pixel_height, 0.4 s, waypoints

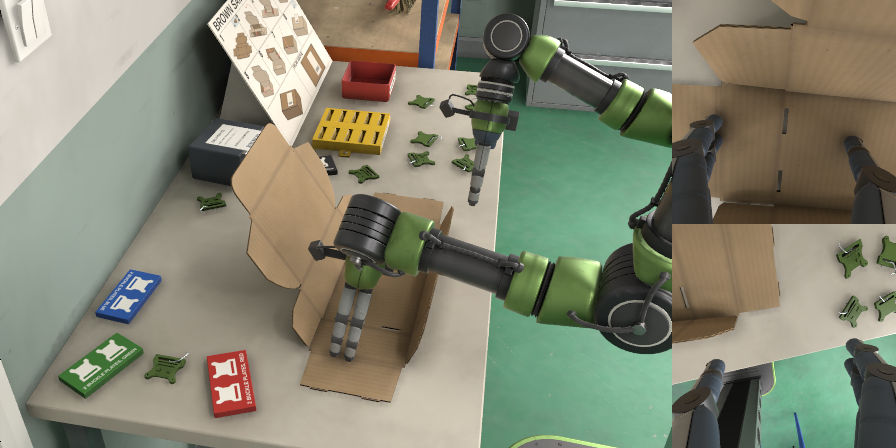R 246 771 1196, -2 98 19, 26 -18 95, 126, tips 0 -75 146, 12 74 146, -12 74 147. L 19 852 905, -15 99 2, 25 2 97, 126, tips 0 76 145, 12 -74 147, -12 -75 146. Base. Camera 868, -1 60 80, 100 1 0

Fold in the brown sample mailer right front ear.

R475176077500500500500t500499500i500500500m500500500 L355323001500500499492t500494502m500515505 B500500500
